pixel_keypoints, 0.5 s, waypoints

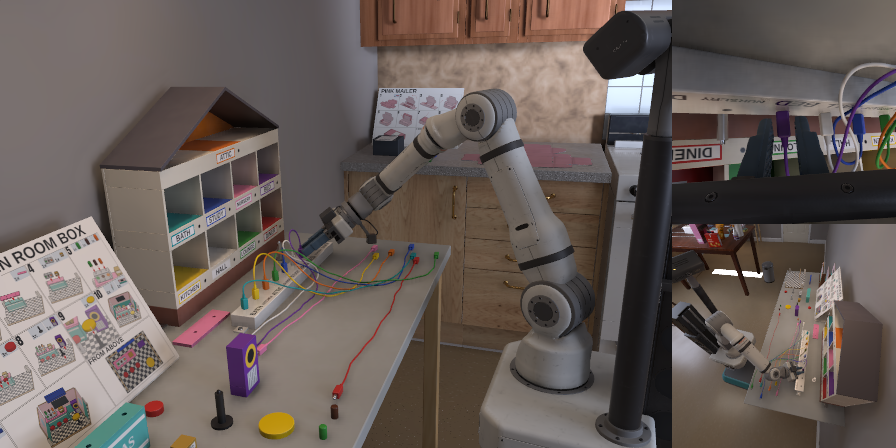R -74 63 1479, -78 62 4, 18 29 -94, 19. Base. Camera 562, -3 -95 -31

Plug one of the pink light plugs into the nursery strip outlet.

R521429497496487508503497512 B500500500
